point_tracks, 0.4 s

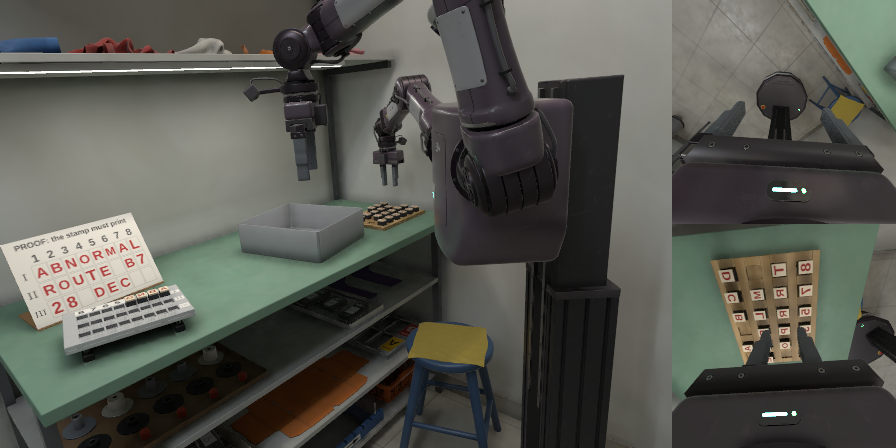R 204 -156 1690, 10 96 27, 73 11 -67, 38. L -52 -105 841, 9 96 27, 7 -28 96, 110. Base. Camera 469, -8 -96 -27
0: (386.8, 149.8, 1.657)
1: (382.9, 181.3, 1.709)
2: (395.3, 182.1, 1.670)
10: (300.2, 101.3, 0.808)
11: (311.2, 162.1, 0.903)
12: (302.2, 173.3, 0.779)
base: (0.000, 0.000, 0.000)

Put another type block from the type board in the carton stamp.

0: (388.4, 169.4, 1.678)
1: (384.5, 200.0, 1.730)
2: (396.8, 201.1, 1.691)
10: (301.2, 100.9, 0.810)
11: (312.1, 161.7, 0.905)
12: (303.2, 172.7, 0.781)
base: (0.000, 0.000, -0.001)
